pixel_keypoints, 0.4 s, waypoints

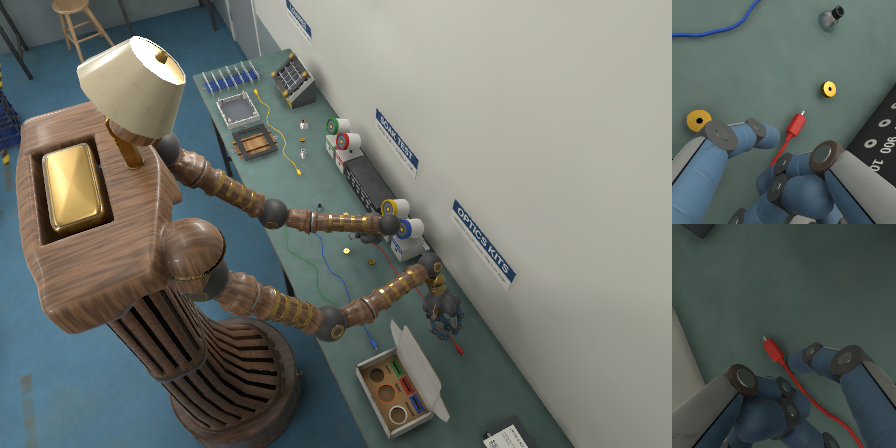R 405 389 1711, 31 89 33, -38 -20 90, 0, tips 0 18 151, 19 0 179, 0 -24 110, -19 0 179. L 95 27 1987, -34 8 94, -47 -88 -9, 0, tips 0 -19 150, 20 0 179, 0 24 110, -20 0 179. Base. Camera 1688, -2 -59 -80

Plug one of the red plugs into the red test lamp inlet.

R605620500t500506493i500500500m500498503r500500500 L534505502521505502523511502t500495497i500500500m500502503r500500500 B500500500
